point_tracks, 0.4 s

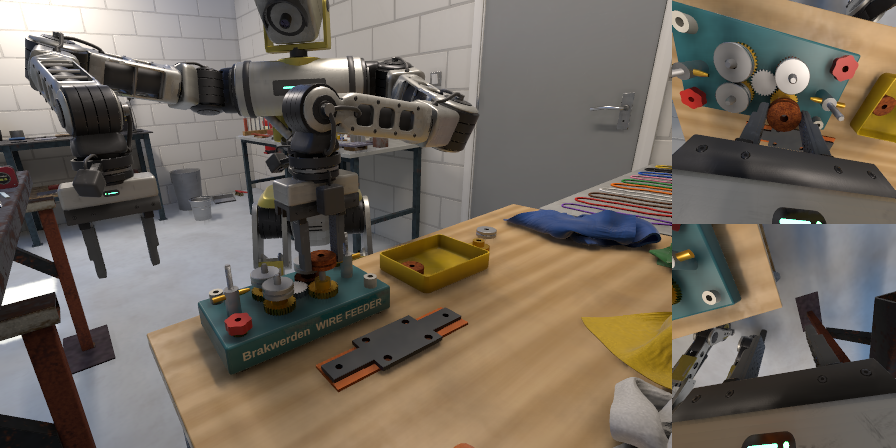R -299 55 542, 5 94 33, -84 21 -50, 58. L -22 49 553, 5 94 33, 84 -22 51, 43. Base. Camera 327, -5 -95 -32
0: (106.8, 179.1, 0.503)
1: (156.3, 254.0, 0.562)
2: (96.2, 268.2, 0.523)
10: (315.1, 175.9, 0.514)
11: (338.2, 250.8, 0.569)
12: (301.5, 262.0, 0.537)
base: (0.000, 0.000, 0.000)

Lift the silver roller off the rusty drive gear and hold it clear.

0: (183.1, 167.8, 0.519)
1: (223.5, 241.9, 0.577)
2: (170.0, 254.8, 0.539)
10: (347.7, 137.4, 0.533)
11: (367.6, 215.7, 0.577)
12: (333.7, 219.6, 0.568)
